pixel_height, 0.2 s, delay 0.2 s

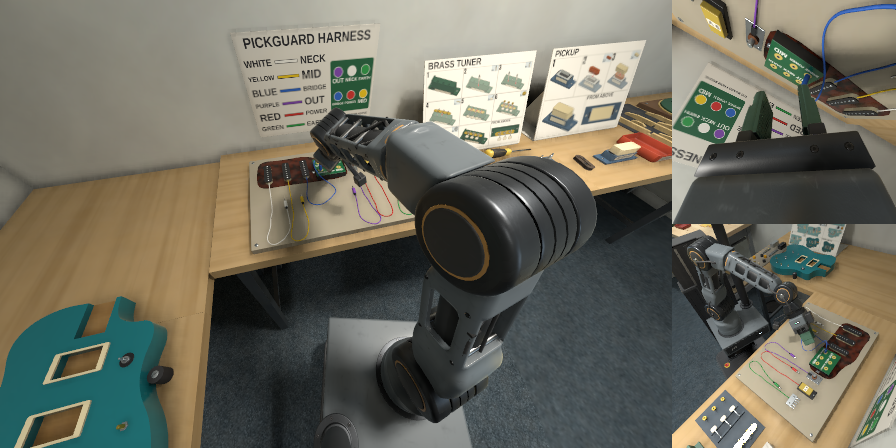R -6 389 534, -1 77 64, -63 49 -60, 34. Base. Camera 493, 0 79 61, 100 0 0

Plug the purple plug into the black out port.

R340159105523453436500 B500500500
